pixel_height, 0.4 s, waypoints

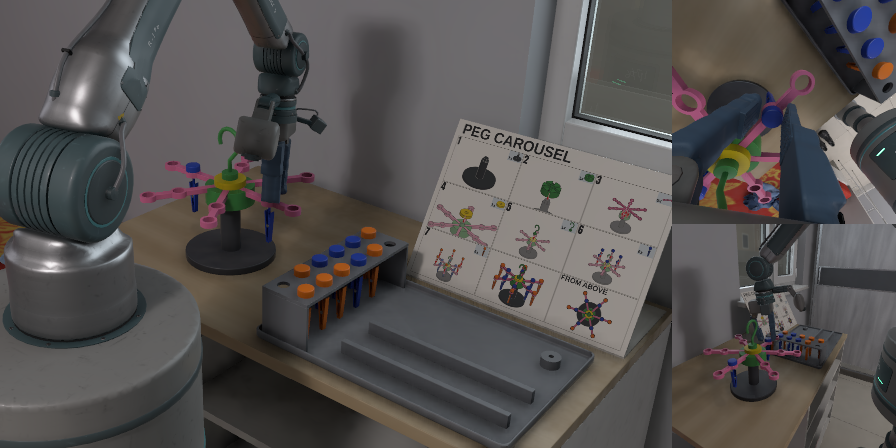R -90 678 1501, -5 99 -16, -18 -16 -97, 29. Base. Camera 835, 2 44 90, 100 -3 0

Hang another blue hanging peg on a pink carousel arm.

R271183179500500500511
